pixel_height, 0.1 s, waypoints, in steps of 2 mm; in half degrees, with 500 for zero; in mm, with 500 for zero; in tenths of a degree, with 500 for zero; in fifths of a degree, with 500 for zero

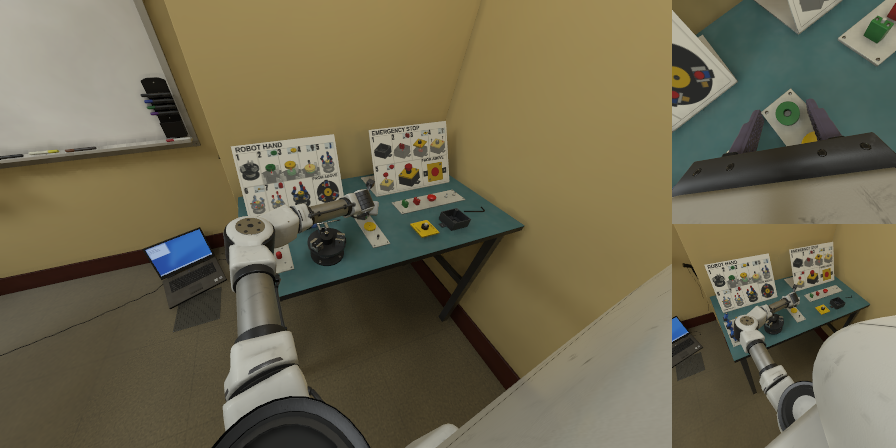R 108 550 723, 13 68 72, 98 0 -18, 60. Base. Head -26 41. Camera 1453, 0 65 76, 100 0 0

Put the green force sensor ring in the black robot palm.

R362209450500500500494 B500500500 E501500
